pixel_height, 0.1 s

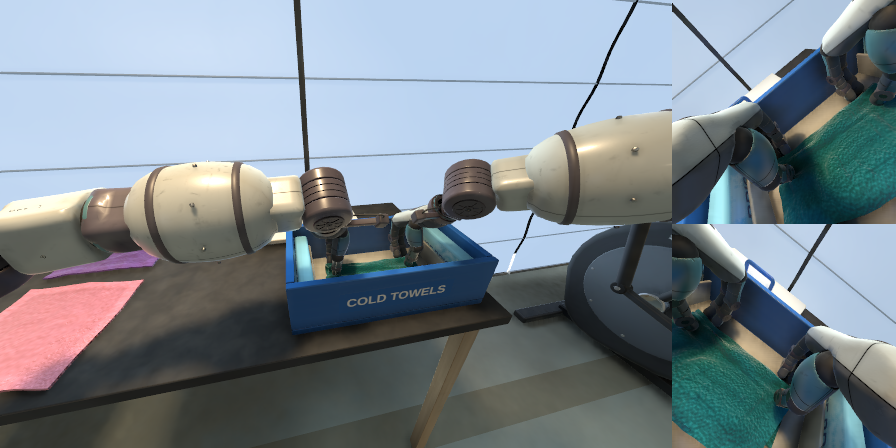R 181 361 486, 1 100 0, -32 0 95, 20, tips 21 38 153, 30 78 154, 6 78 155. L 0 363 454, 0 100 0, 1 0 -100, 19, tips 21 -38 153, 30 -78 154, 6 -78 154. Base. Head -11 29. Camera 409, 0 48 88, 100 0 0

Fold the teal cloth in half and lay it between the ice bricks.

R403255048500500500504t500497500i500502500m500502500 L335263046500500500506t500503500i501497500m500497500 B500500500 E500500
